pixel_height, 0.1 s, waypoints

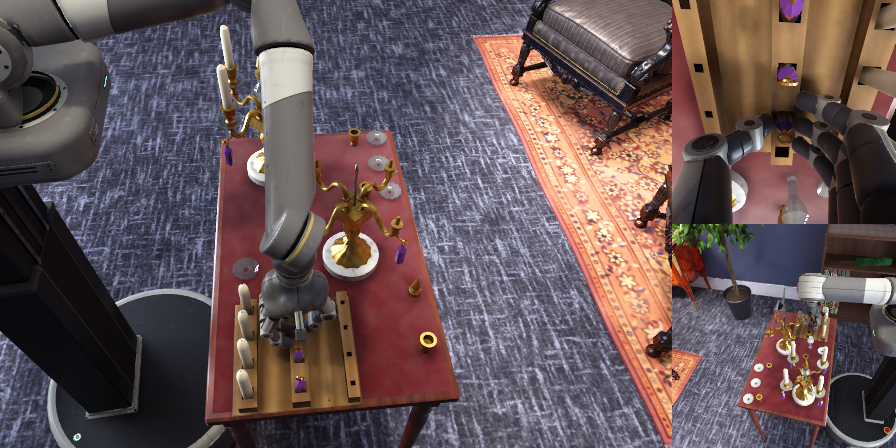R -56 862 451, -2 100 0, -99 -2 -10, 21, tips 0 -23 176, 30 21 178, 0 21 178, -30 21 178. Base. Camera 917, 2 78 63, 100 -2 0

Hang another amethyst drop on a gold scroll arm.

R296325054499500500496t500501500i500498499m500498499r500501500 B500500500
